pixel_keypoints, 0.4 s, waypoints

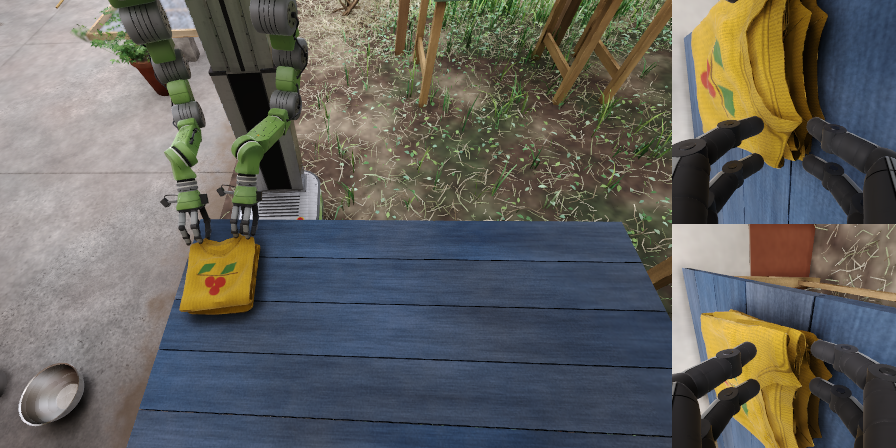R -434 44 1058, 13 98 18, -2 -18 98, 45, tips 18 -30 146, 18 31 147, -18 30 146, -18 -30 146. L -288 27 1062, -9 98 19, 7 -19 98, 36, tips 19 27 147, 18 -25 146, -18 -26 147, -18 25 147. Base. Camera 1750, -6 -55 -83

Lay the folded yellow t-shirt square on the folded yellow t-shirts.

R355455511360514515366508506t500500500i500500500m500501500r500500500 L411447510412499514406506506t500504500i500494501m500495501r500505500 B500500500
